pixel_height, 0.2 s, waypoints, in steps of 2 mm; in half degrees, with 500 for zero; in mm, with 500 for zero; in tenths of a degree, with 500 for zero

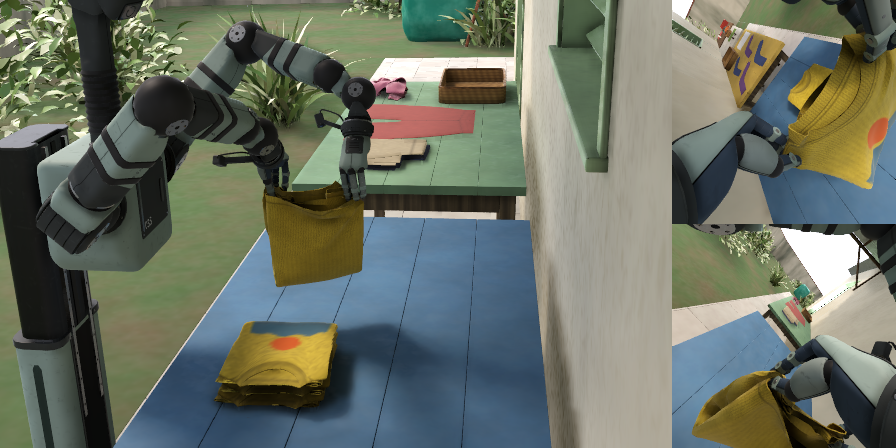R -149 541 1712, 3 97 24, 14 -24 96, 0, tips 11 29 104, 18 40 105, 7 44 106, -10 38 103. L 10 549 1689, 3 99 14, 15 -14 98, 1, tips 12 -27 105, 18 -42 105, 2 -41 107, -11 -38 102. Base. Camera 1640, -1 34 94, 100 4 0

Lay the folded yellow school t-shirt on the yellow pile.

R272190550500500500499t505532484i497481490m497489495r500500500 L350194546501500500499t505465483i497519489m502512492r500500500 B475437501
